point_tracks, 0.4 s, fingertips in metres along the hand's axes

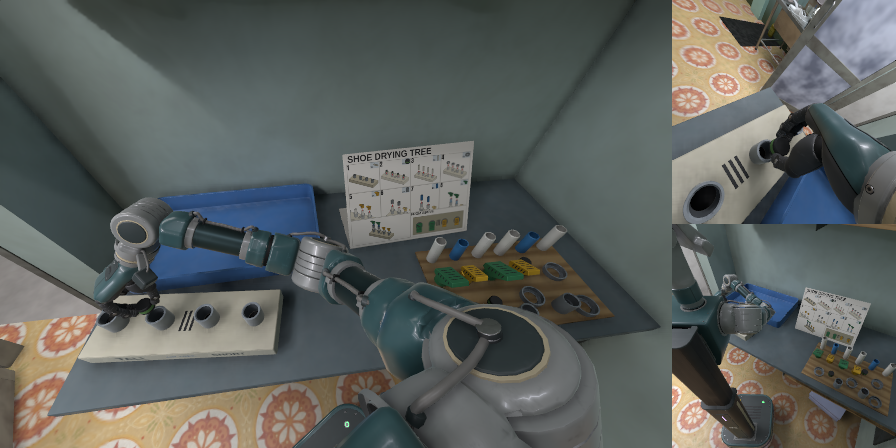R -421 176 526, -1 67 74, -86 37 -35, 24, tips 15 26 124, 23 65 125, 6 66 125, -10 43 56, -22 42 51. Base. Head -37 48. Camera 1476, 0 -67 -75
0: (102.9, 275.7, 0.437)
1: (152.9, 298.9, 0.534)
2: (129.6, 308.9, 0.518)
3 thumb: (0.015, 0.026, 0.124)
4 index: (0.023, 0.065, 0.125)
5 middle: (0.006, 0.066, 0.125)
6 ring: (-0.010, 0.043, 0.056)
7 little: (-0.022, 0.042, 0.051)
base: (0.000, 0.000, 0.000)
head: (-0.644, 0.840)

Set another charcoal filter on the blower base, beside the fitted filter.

0: (104.7, 277.0, 0.440)
1: (150.1, 301.5, 0.534)
2: (134.6, 308.1, 0.524)
3 thumb: (0.016, 0.039, 0.121)
4 index: (0.022, 0.057, 0.123)
5 middle: (0.006, 0.060, 0.123)
7 little: (-0.021, 0.041, 0.052)
